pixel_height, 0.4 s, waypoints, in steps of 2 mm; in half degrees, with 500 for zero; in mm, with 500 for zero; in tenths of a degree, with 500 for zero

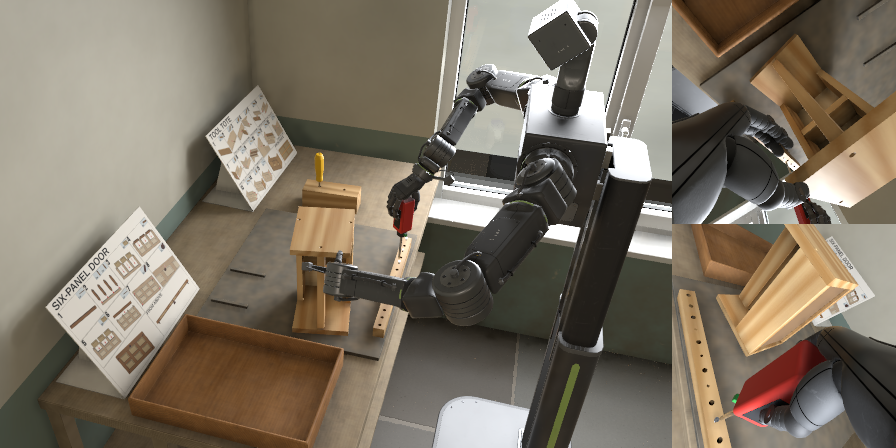R 208 1088 1563, -3 100 -1, -92 -3 -40, 36, tips 12 15 104, 17 62 105, 4 65 105, -11 55 102, -24 60 92. L 25 1029 1267, 8 0 100, 0 -100 0, 36, tips 13 -15 104, 20 -64 106, 5 -64 105, -8 -34 55, -18 -33 50. Base. Camera 2134, 1 58 81, 100 -2 0

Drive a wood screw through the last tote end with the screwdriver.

R403213523500500500485t506546477i499468487m500478490r502504501l500500500 L339258553500500500501t500500500i500500500m500499500r500500500l500500500 B500500500
